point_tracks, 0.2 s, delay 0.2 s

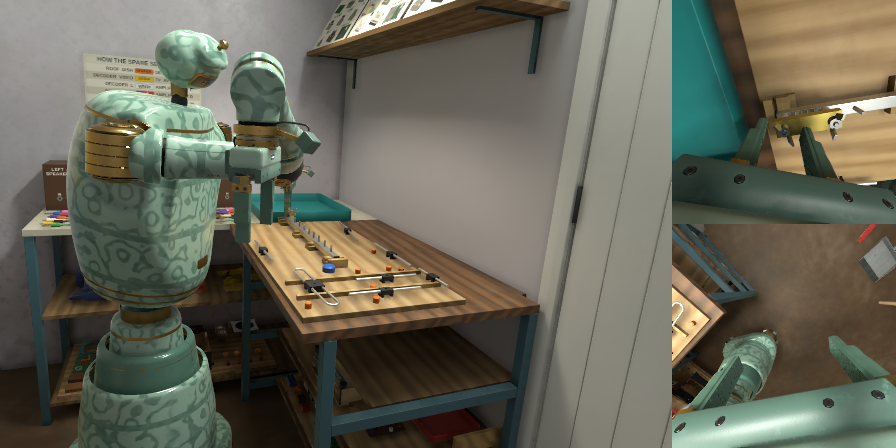R -125 1 710, -6 97 23, -13 22 -97, 110. L -189 -71 1794, -6 97 23, -2 23 -97, 42. Base. Camera 440, 6 -97 -23
0: (256.2, 145.7, 0.683)
1: (266.1, 215.5, 0.773)
2: (240.9, 234.0, 0.648)
10: (287.9, 174.3, 1.766)
11: (285.7, 206.3, 1.764)
12: (287.7, 203.3, 1.824)
base: (0.000, 0.000, 0.000)

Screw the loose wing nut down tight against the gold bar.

0: (256.1, 145.0, 0.683)
1: (266.1, 214.9, 0.773)
2: (240.9, 233.3, 0.647)
10: (287.9, 174.1, 1.766)
11: (292.8, 206.0, 1.776)
12: (281.0, 203.4, 1.811)
